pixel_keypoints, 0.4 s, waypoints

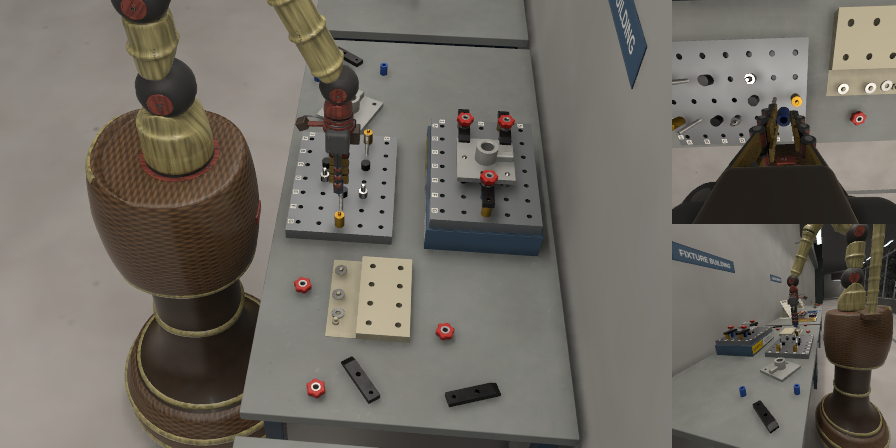R 6 -100 1810, 0 68 74, -8 73 -68, 20. Base. Camera 1427, 0 -67 -74

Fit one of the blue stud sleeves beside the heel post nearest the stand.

R505371511504422509504435513 B500500500
